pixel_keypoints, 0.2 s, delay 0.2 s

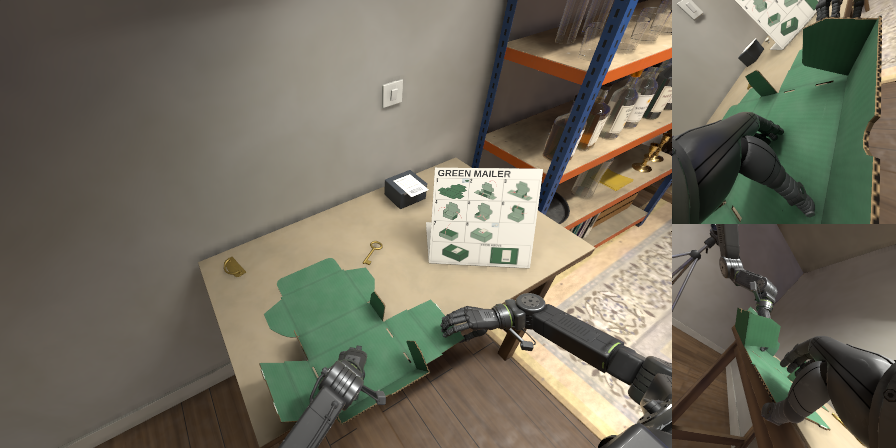R 309 294 938, -65 60 47, -76 -43 -49, 52, tips 13 7 104, 18 72 105, 3 73 105, -10 73 102, -23 75 92. L 57 374 883, 8 72 69, -22 69 -69, 81, tips 13 10 103, 18 -89 104, 3 -90 105, -11 -90 102, -23 -87 86. Base. Camera 1672, -8 -73 -68

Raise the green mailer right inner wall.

R647619464616660469597647463t500499501i500501500m500500500r500500500l500500500 L520691511518757505525698507t501500500i500500500m500500502r500500500l500499499 B500500500
